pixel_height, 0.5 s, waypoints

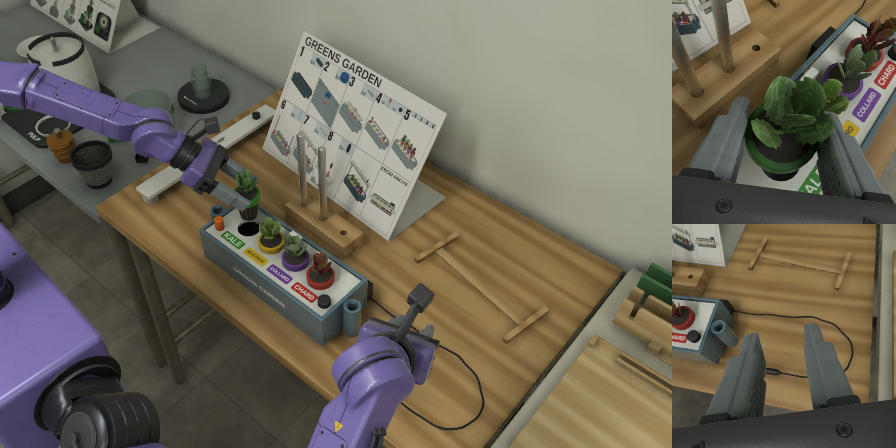R 105 825 565, 32 62 72, 91 0 -40, 32. L -178 961 983, 79 60 -14, -18 0 -98, 53. Base. Camera 1133, 0 73 68, 100 0 0

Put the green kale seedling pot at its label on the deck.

R412329308 L244203151499502500497 B500500500
